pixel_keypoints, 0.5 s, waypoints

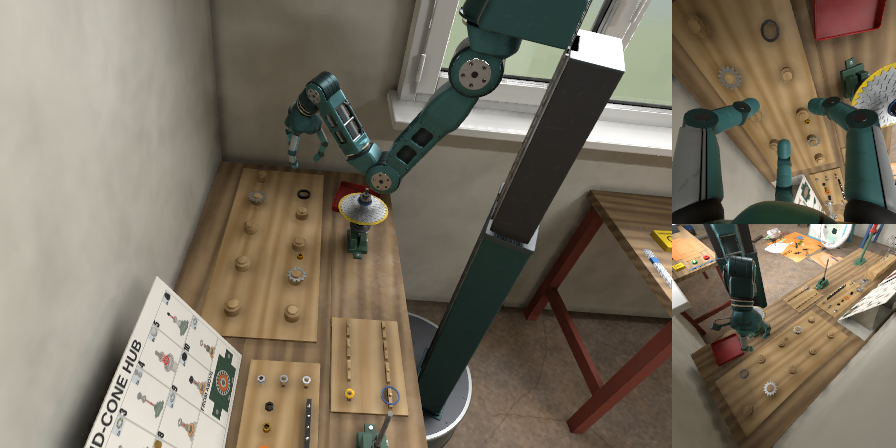R -98 -193 1229, -10 75 66, 60 57 -56, 65, tips 0 -41 152, 35 20 153, -35 20 153. Base. Camera 914, 11 -74 -66

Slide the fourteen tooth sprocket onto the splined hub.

R430357563423398561437422558t500500500i500501500m500500500 B500500500
